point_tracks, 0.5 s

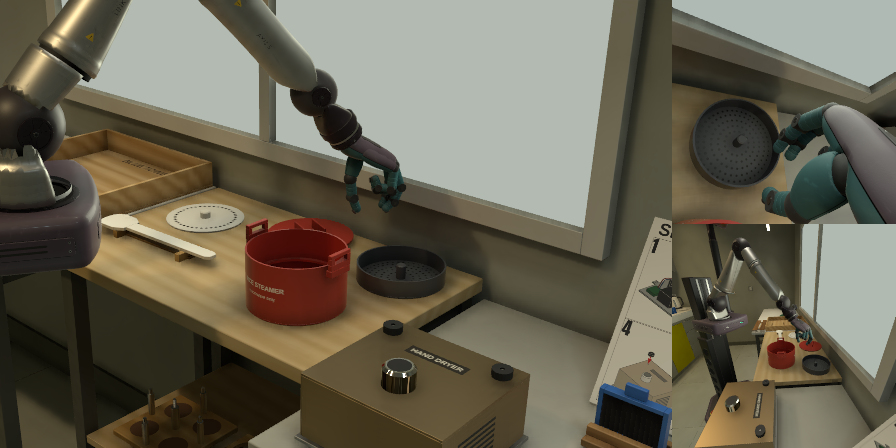R 61 -35 1623, -3 93 37, 94 -10 31, 36, tips 15 21 124, 24 72 125, 6 72 125, -10 40 66, -21 39 60. Base. Camera 735, 2 -93 -37
0: (373.1, 136.4, 1.579)
1: (354.9, 204.4, 1.614)
2: (385.1, 201.6, 1.632)
3: (0.015, 0.021, 0.124)
4: (0.024, 0.072, 0.125)
5: (0.006, 0.072, 0.125)
6: (-0.010, 0.040, 0.066)
7: (-0.021, 0.039, 0.060)
base: (0.000, 0.000, 0.000)

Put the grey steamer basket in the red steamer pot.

0: (401.2, 169.9, 1.657)
1: (384.9, 234.2, 1.692)
2: (411.2, 231.0, 1.709)
3: (0.015, 0.022, 0.124)
4: (0.024, 0.071, 0.125)
5: (0.006, 0.071, 0.125)
6: (-0.010, 0.041, 0.066)
7: (-0.021, 0.039, 0.059)
